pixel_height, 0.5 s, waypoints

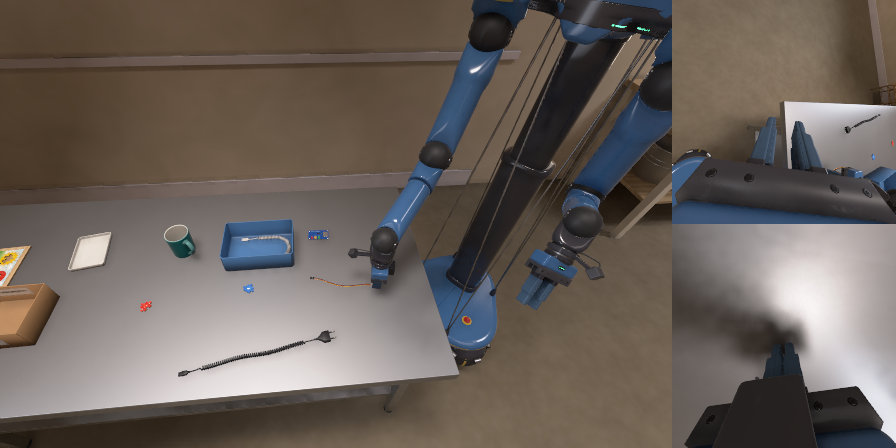R 154 928 584, 1 100 0, -11 0 -99, 6. L 492 712 403, -42 76 -50, -90 -41 14, 24. Base. Camera 941, 1 74 68, 100 -2 0

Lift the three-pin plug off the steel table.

R377277045500501500495 L513287236502515504500 B500500500
